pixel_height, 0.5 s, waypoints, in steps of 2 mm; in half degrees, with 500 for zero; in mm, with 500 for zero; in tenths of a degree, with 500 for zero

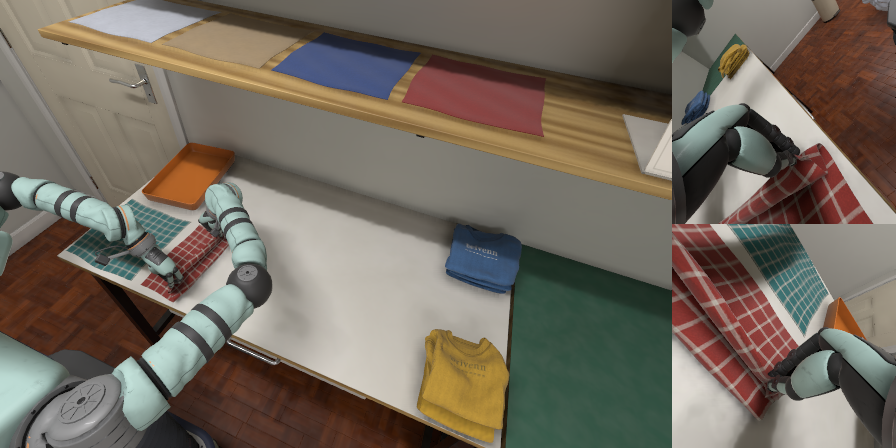R -319 801 678, 17 98 7, -91 13 40, 0, tips 13 32 105, 18 40 105, 3 40 106. L -392 786 490, 0 100 0, -92 0 38, 0, tips 10 -36 103, 18 -41 105, 2 -42 106. Base. Camera 1641, 4 74 67, 100 -5 0

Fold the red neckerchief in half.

R215233415500500500500t507540475i495473482m502486490 L168283421500500500500t509466477i496526483m503515491 B500500500
